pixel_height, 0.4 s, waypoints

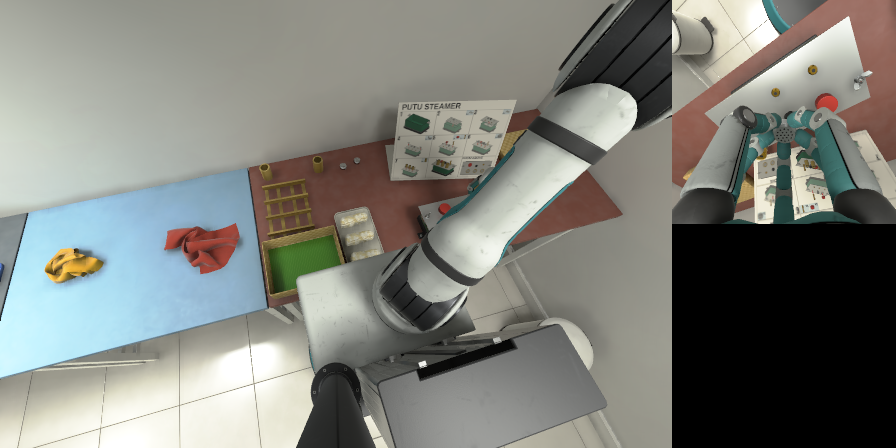R 454 731 425, -1 100 0, -33 0 94, 23, tips 0 -19 146, 19 -6 146, 12 16 146, -12 16 146, -18 -6 146. Base. Camera 936, 0 90 43, 100 0 0

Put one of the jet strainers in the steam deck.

R499207176500501499485t500511494i483504491m489485490r510486491l516506490 B500500500
